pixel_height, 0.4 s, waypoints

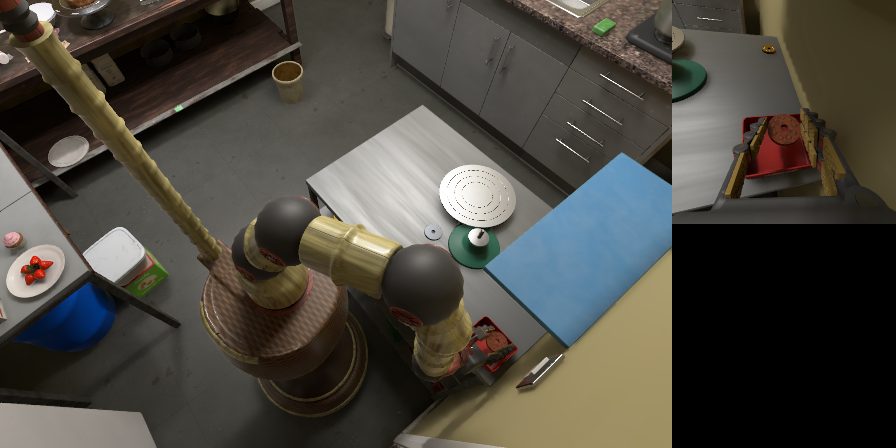R 373 1068 206, 76 59 28, 46 -18 -87, 54. Base. Camera 1146, -5 88 47, 100 6 0

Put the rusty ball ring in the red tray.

R493340045500500500491 B500500500
